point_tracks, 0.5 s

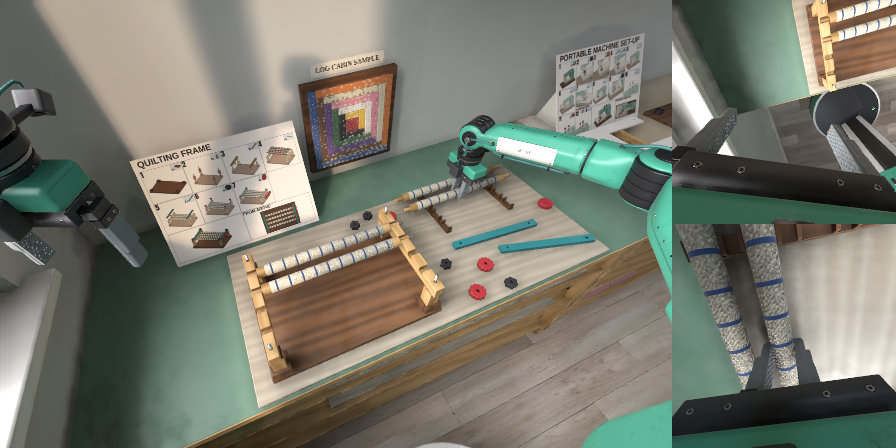R 382 -102 972, 5 67 75, 38 68 -63, 24. L -294 35 368, 5 67 75, 100 1 -7, 110. Base. Camera 709, -5 -66 -75
0: (467.5, 158.9, 0.883)
1: (452.8, 186.1, 0.986)
2: (461.6, 194.7, 0.958)
10: (0.9, 172.9, 0.278)
11: (139.1, 253.5, 0.363)
12: (35.7, 251.5, 0.372)
base: (0.000, 0.000, 0.000)

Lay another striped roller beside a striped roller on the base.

0: (470.5, 143.6, 0.834)
1: (457.2, 176.1, 0.930)
2: (461.4, 180.1, 0.917)
10: (0.8, 172.8, 0.278)
11: (139.2, 253.5, 0.363)
12: (35.7, 251.5, 0.372)
